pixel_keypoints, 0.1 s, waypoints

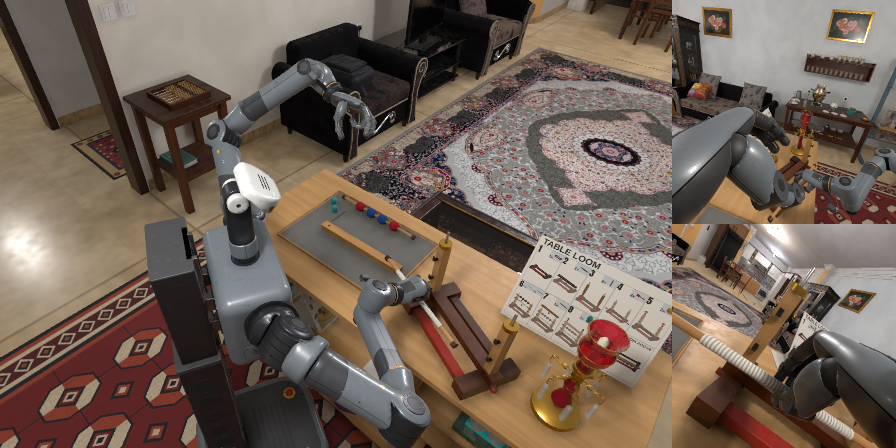R 250 222 1357, 35 52 78, 82 -58 1, 10, tips 16 33 123, 25 60 125, 6 59 124, -14 43 56. L 51 -257 1259, 2 99 -13, -98 4 19, 54, tips 17 -11 123, 27 -82 125, 6 -82 124, -13 -40 67. Base. Camera 1223, 2 -75 -66

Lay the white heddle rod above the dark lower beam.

R577588481584614482590608481t502518494i499490497m500492496r500499501 L516303500503366501531362500t500500500i500500500m500501500r500500500 B500500500
